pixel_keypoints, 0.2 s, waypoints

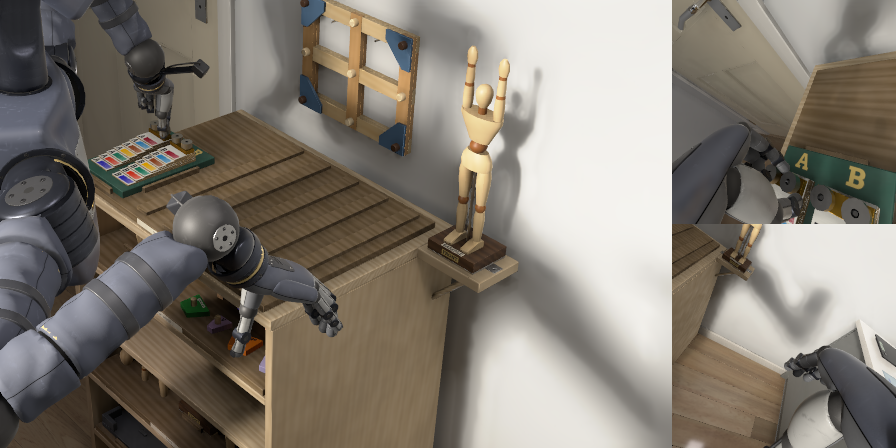R -70 136 1395, -3 85 53, 84 -26 48, 96, tips 15 -12 123, 21 106 124, 4 106 125, -13 107 122, -28 104 102. L -345 -195 2252, -4 85 53, 1 53 -85, 14, tips 15 -26 124, 15 -67 126, 7 -44 70, -9 -40 62, -21 -39 56. Base. Camera 1109, 4 -85 -53

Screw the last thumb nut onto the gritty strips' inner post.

R443541500 L326273500328359501330350499t500500500i500501500m500500503r499500503l500499503 B500500500
